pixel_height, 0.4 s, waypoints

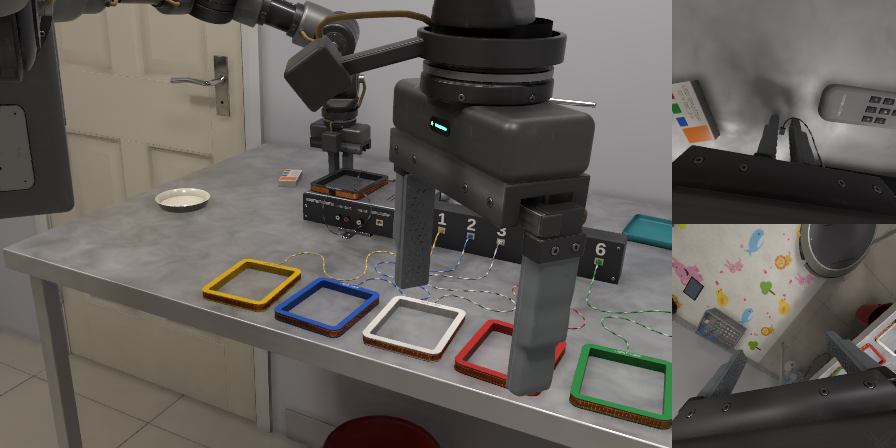R 73 186 339, -1 100 0, -38 0 93, 110. L 15 430 1305, 3 100 6, 87 0 -49, 16. Base. Camera 444, 0 37 93, 100 -1 0

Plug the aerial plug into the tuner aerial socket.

R461310259500500500500 L340181014500501499484 B500500499
